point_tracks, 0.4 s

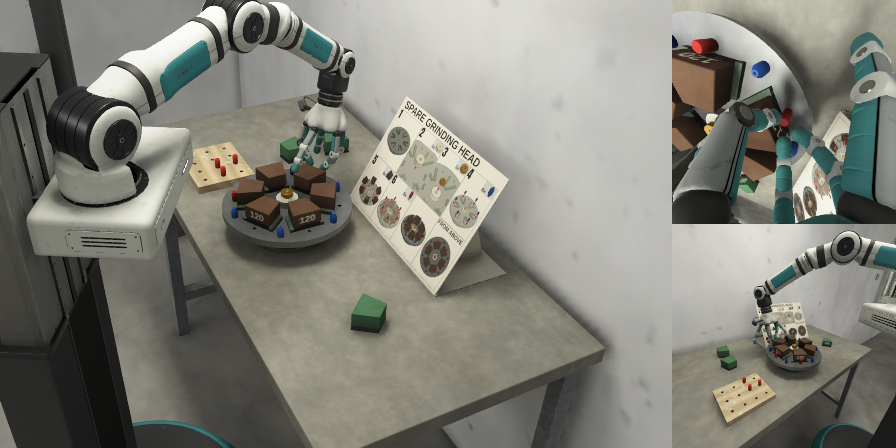R -43 -151 1855, -18 92 36, 95 25 -17, 22, tips 0 -19 146, 97 -32 141, 11 15 146, -11 16 146, -95 -31 142. Base. Camera 1082, 2 -81 -58
0: (326.1, 114.8, 1.812)
1: (309.5, 159.7, 1.859)
2: (325.5, 163.8, 1.852)
3: (0.000, -0.019, 0.146)
4: (0.097, -0.032, 0.141)
5: (0.011, 0.015, 0.146)
6: (-0.011, 0.016, 0.146)
7: (-0.095, -0.031, 0.142)
base: (0.000, 0.000, 0.000)

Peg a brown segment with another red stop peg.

0: (301.5, 99.7, 1.868)
1: (284.5, 141.8, 1.924)
2: (299.3, 147.5, 1.909)
3: (0.000, -0.020, 0.146)
4: (0.112, -0.036, 0.130)
5: (0.012, 0.016, 0.147)
6: (-0.013, 0.017, 0.146)
7: (-0.110, -0.035, 0.131)
